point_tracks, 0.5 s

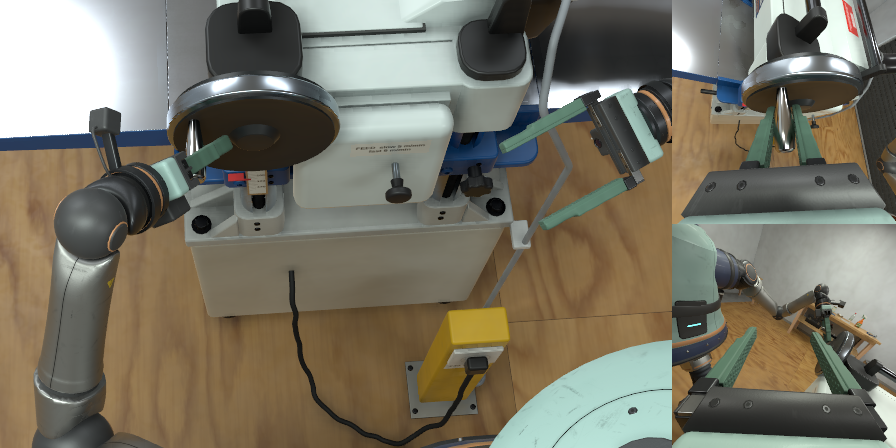R 207 -44 1097, -87 47 -15, -47 -88 -4, 80. L -143 -83 1179, 39 -36 84, 82 -28 -50, 24. Camera 2117, 4 -37 -93
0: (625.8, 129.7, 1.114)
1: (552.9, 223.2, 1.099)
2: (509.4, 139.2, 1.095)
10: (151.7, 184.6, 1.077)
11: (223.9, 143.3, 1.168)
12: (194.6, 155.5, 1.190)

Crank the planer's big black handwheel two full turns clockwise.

0: (627.7, 129.6, 1.116)
1: (554.9, 222.9, 1.100)
2: (511.5, 139.0, 1.096)
10: (256.8, 172.0, 1.073)
11: (313.5, 134.1, 1.169)
12: (299.2, 139.9, 1.179)
